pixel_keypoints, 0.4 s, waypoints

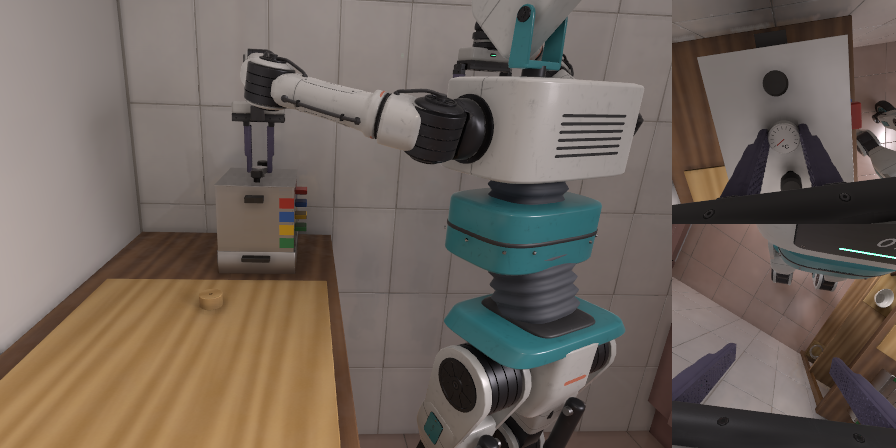R 345 -251 1068, -4 95 30, -89 10 -44, 128. L -199 -147 1137, -4 95 30, 100 2 7, 40. Base. Camera 460, 4 -95 -30

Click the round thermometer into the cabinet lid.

R645269500 L423346500443416501404414499 B500500500
